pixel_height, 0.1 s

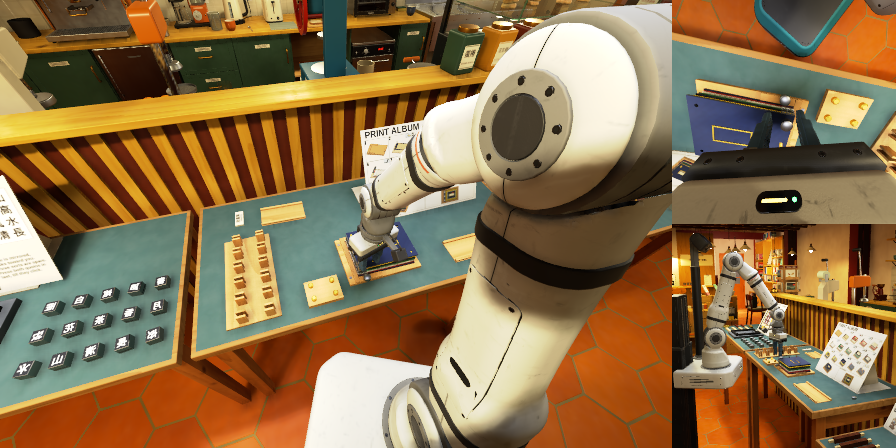R 87 581 374, 0 100 0, -84 0 -55, 34. Base. Head 9 49. Camera 667, 0 75 66, 100 0 0

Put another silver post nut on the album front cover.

R369264079500527500500 E500500
